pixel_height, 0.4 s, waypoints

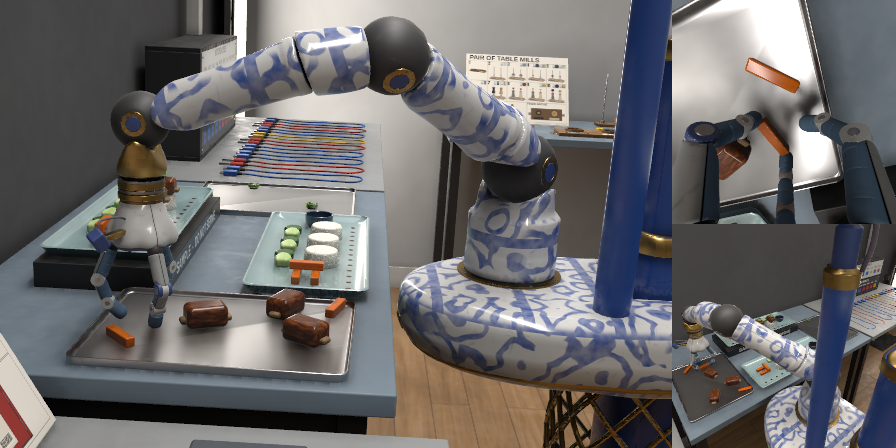R -238 426 1125, 0 100 -2, -59 2 81, 52, tips 0 -36 146, 24 14 144, -31 21 146. Base. Camera 450, 1 26 97, 100 -5 0

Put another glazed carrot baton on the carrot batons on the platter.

R161279060500483500485t500507498i499499500m507492498 B500500500
